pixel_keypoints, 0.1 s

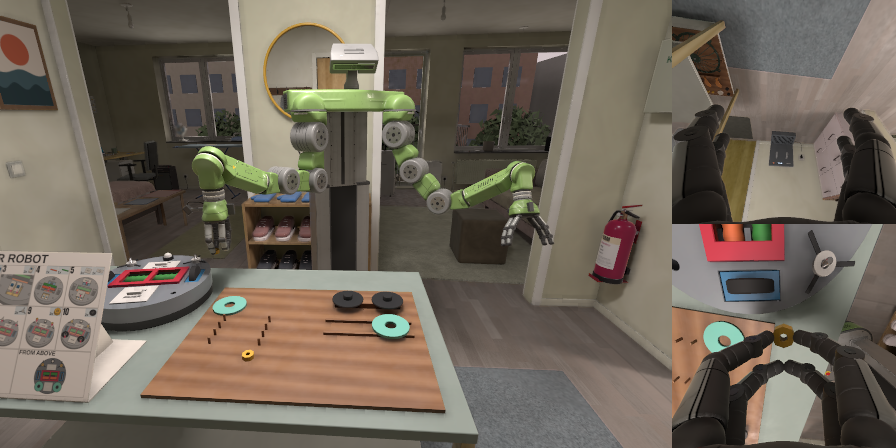R -349 71 992, 1 95 31, -12 -30 95, 20, tips 19 -18 146, 18 18 146, -18 7 143, -18 -8 143. L 677 64 1162, 3 99 -13, 100 -2 3, 126, tips 18 74 147, 18 -74 147, -18 -74 147, -18 74 147. Base. Camera 506, -1 -95 -31

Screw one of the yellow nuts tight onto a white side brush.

R371474521375532528376528513t500509497i500487496m500498499r500501499 L685476500 B500500500
